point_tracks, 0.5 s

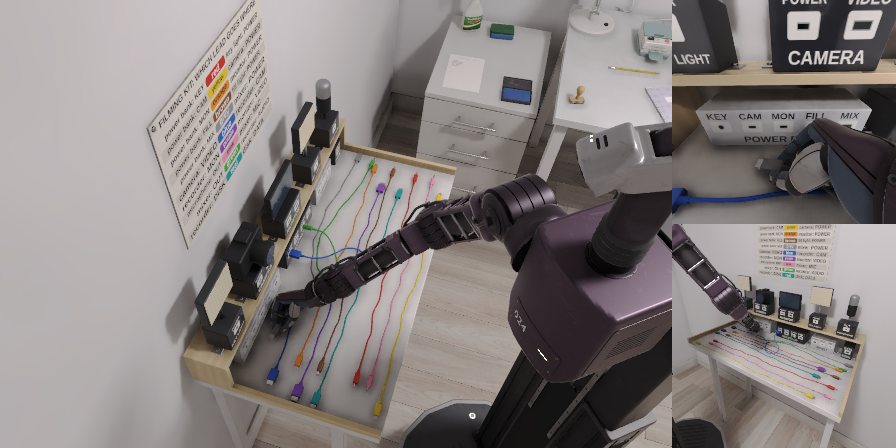R -135 243 1411, -36 89 27, -80 -45 40, 4, tips 13 28 104, 13 52 105, 6 37 57, -8 34 51, -16 31 48. Base. Camera 2048, 0 -62 -78
0: (295.8, 281.2, 1.378)
1: (282.2, 327.2, 1.406)
2: (274.6, 322.0, 1.416)
3: (0.013, 0.028, 0.104)
4: (0.013, 0.052, 0.105)
5: (0.006, 0.037, 0.057)
6: (-0.008, 0.034, 0.051)
7: (-0.016, 0.031, 0.048)
base: (0.000, 0.000, 0.000)

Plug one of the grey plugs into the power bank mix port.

0: (310.4, 273.8, 1.355)
1: (286.9, 314.5, 1.393)
2: (282.6, 308.5, 1.404)
3: (0.014, 0.036, 0.101)
4: (0.014, 0.043, 0.103)
5: (0.005, 0.037, 0.058)
